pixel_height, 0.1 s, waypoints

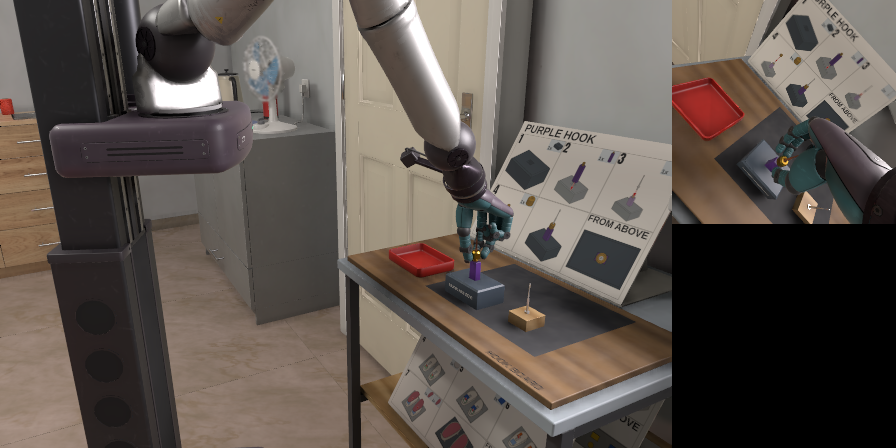R 235 364 906, -3 100 0, 75 2 67, 20, tips 15 29 124, 24 64 125, 6 64 125, -10 40 66, -21 40 59. Base. Camera 461, -1 32 95, 100 3 0

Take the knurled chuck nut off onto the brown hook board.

R475250102499529497501t500500500i500501500m500500500r500500499l500500500 B499500500
